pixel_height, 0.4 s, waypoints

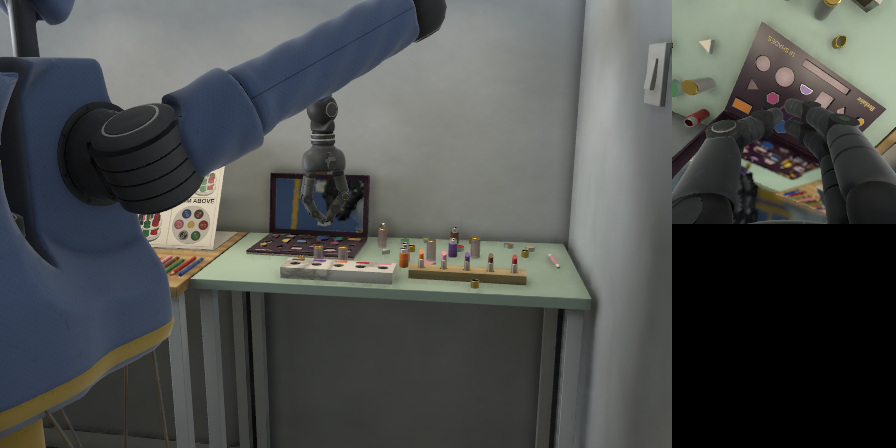R -33 369 1632, 1 100 -1, -97 1 -23, 1, tips 0 -13 176, 15 10 178, -15 11 178. Base. Camera 459, 0 24 97, 100 1 0

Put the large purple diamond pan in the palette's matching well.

R279215079500550500499t500504499i500497498m500497498 B500500500
